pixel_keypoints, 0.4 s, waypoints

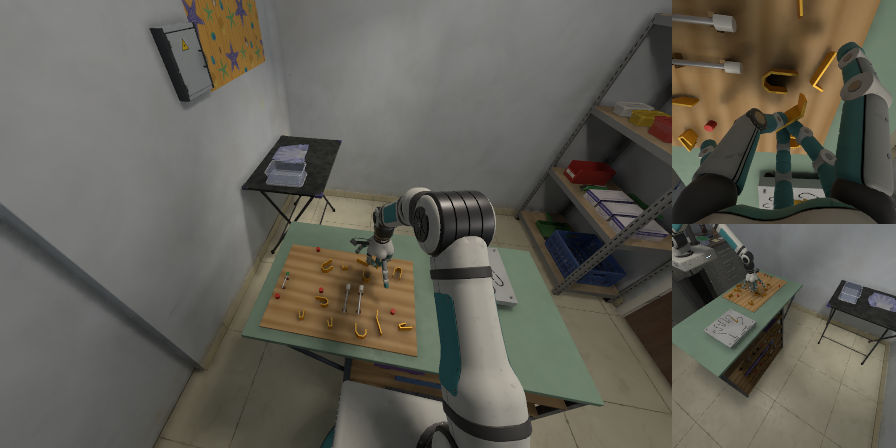R 161 157 975, -1 71 70, 86 -36 37, 1, tips 0 -7 145, 89 -29 145, 5 7 147, -6 7 146, -100 -33 140. Base. Head 11 44. Camera 1713, 0 -72 -70

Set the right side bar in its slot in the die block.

R574519523564549525572549516t500519486i500500500m488484487r511485487l500500500 B500500500
